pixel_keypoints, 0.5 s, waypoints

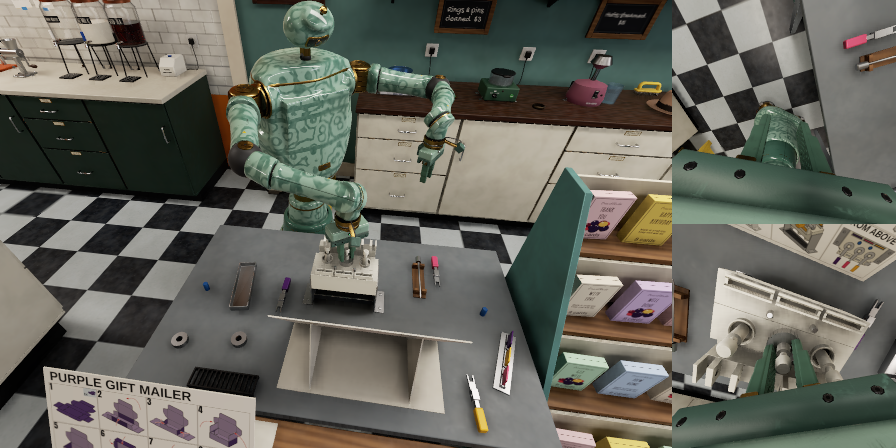R 30 91 935, -1 76 65, -91 27 -32, 21. L 321 -170 1146, -1 76 65, -61 51 -60, 34. Base. Camera 858, 1 -76 -66

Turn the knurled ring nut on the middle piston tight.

R510497497519539501499549493 L595382500
